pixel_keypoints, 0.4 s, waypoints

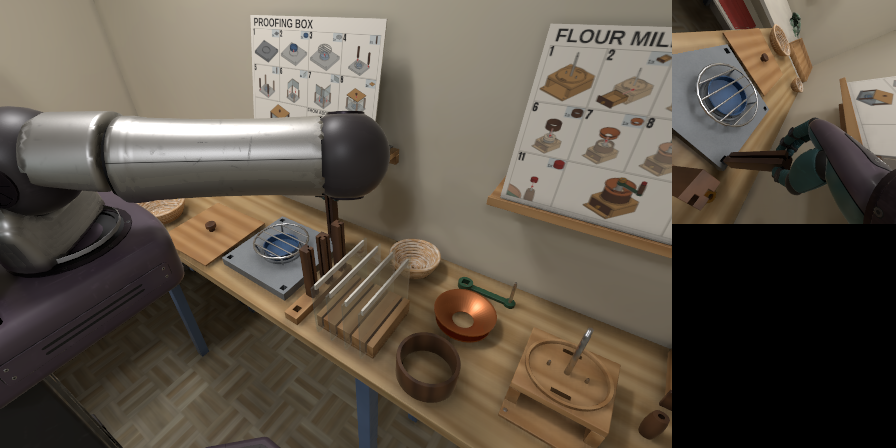R -14 -76 969, 29 52 81, -82 -30 49, 18, tips 15 31 124, 23 64 125, 5 64 125, -10 43 56, -22 41 51. Base. Camera 702, -6 -81 -59

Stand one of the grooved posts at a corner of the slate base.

R479415502498459506490456498t502529489i498485495m500486494r500500500l501499501 B500500500
